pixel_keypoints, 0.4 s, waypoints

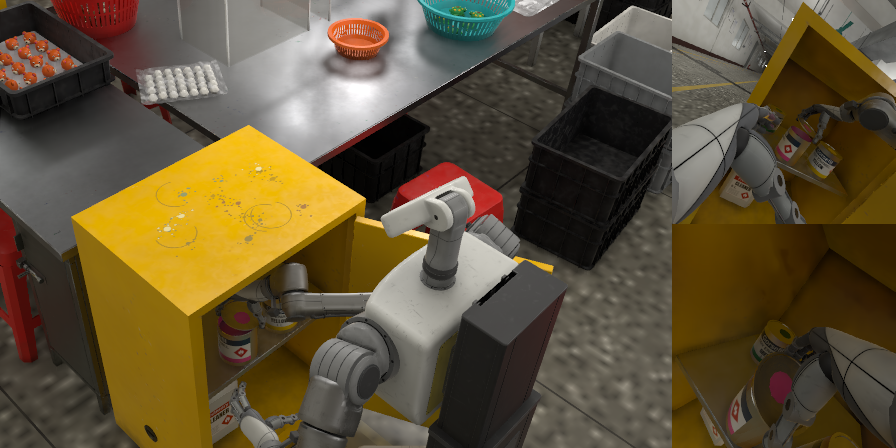R -264 250 2165, -24 70 67, -91 -40 9, 102, tips 8 -18 129, 25 100 135, 6 100 135, -11 101 131. L -159 428 1968, 28 -36 89, 91 40 -13, 104, tips 7 25 126, 24 -127 125, 6 -127 126, -11 -127 122. Camera 1797, 5 -75 -66

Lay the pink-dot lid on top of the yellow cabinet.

R425601483430656486396625485t498503500i500496500m500499500r500499500 L416803500t500500499i500499500m500499499r499500501
